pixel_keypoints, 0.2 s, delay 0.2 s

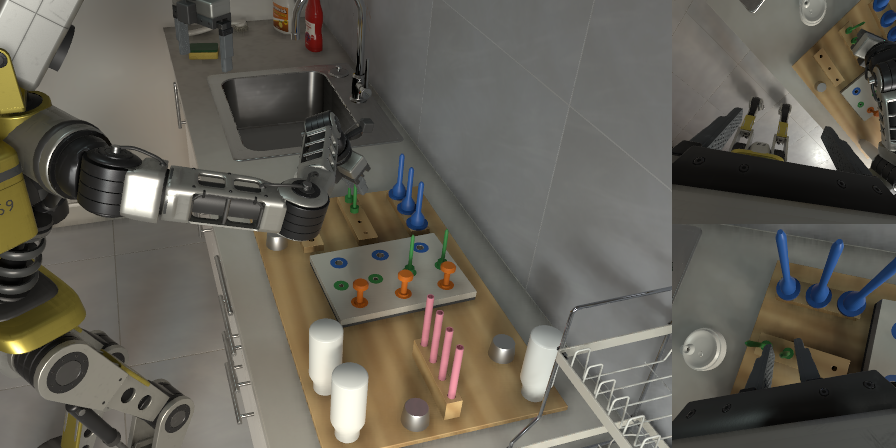R 45 -86 1582, 34 49 80, 71 43 -56, 29. L -252 -323 1383, -2 81 59, 77 39 -51, 110. Base. Camera 949, 2 -81 -58

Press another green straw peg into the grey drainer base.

R501396501516438496522444506 L364157500 B500500500
